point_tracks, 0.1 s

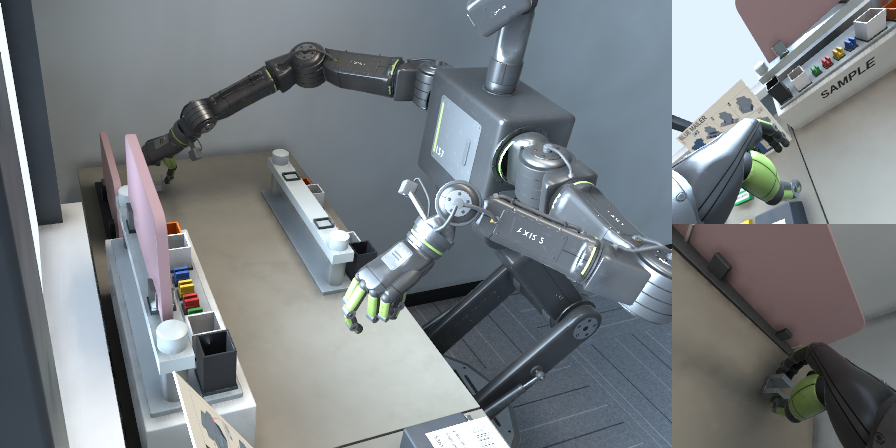R -457 -114 1677, -18 64 75, -96 6 -28, 30, tips 15 25 125, 24 69 126, 6 70 125, -10 40 66, -21 39 60. L 60 144 1016, -10 85 52, 89 -17 43, 51, tips 15 -14 124, 24 -80 125, 6 -80 125, -10 -41 66, -21 -39 60. Base. Camera 879, 10 -84 -53
0: (155.5, 144.4, 1.588)
1: (167.0, 178.3, 1.684)
2: (146.7, 179.1, 1.670)
3: (0.015, 0.025, 0.125)
4: (0.024, 0.069, 0.126)
5: (0.006, 0.070, 0.125)
6: (-0.010, 0.040, 0.066)
7: (-0.021, 0.039, 0.060)
10: (383.9, 252.3, 0.953)
11: (392.9, 310.8, 1.031)
12: (353.5, 321.1, 1.001)
13: (0.015, -0.014, 0.124)
14: (0.024, -0.080, 0.125)
15: (0.006, -0.080, 0.125)
16: (-0.010, -0.041, 0.066)
17: (-0.021, -0.039, 0.060)
base: (0.000, 0.000, 0.000)

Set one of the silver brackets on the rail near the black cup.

0: (155.7, 144.8, 1.588)
1: (163.9, 178.9, 1.682)
2: (150.2, 179.4, 1.673)
3: (0.015, 0.025, 0.124)
4: (0.023, 0.068, 0.126)
5: (0.006, 0.068, 0.125)
7: (-0.021, 0.039, 0.059)
10: (384.1, 252.2, 0.953)
11: (393.2, 310.6, 1.031)
12: (353.5, 321.0, 1.001)
13: (0.015, -0.013, 0.124)
16: (-0.010, -0.041, 0.065)
17: (-0.021, -0.039, 0.059)
